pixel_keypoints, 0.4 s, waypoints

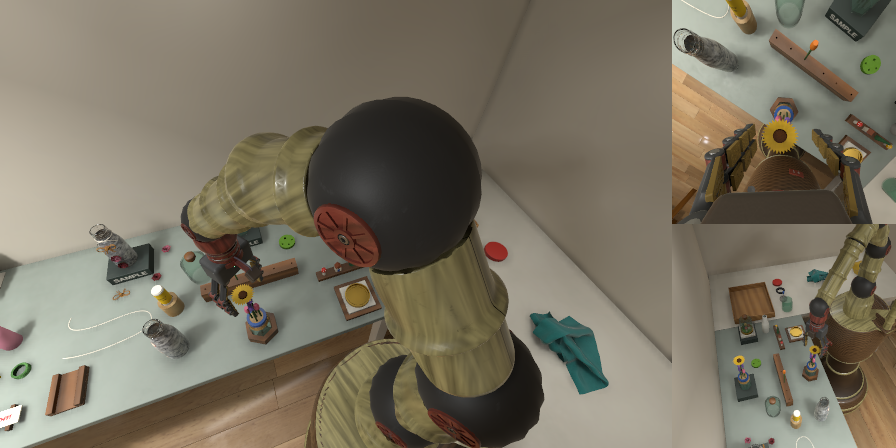R -223 164 743, 0 63 78, 54 -65 53, 88. Camera 938, 0 -62 -78

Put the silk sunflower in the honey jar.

R392540388382625383429549421
